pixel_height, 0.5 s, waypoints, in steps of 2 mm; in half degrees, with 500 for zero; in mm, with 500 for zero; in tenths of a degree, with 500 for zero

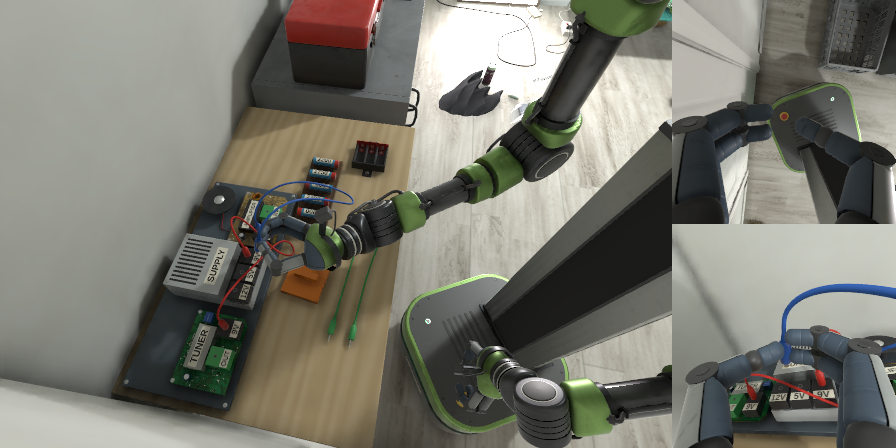R -154 560 301, -99 -12 4, 1 24 97, 2, tips 0 -8 127, 12 10 130, -12 12 132. L 245 843 117, -26 97 3, 13 0 99, 21, tips 0 19 130, 12 -19 130, -12 -19 130. Base. Camera 1585, -2 86 51, 100 3 0

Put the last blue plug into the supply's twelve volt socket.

R244262500513513486498t500518485i500483489m500481487 L461378371500500500501t500501500i500500500m500500500 B500500500
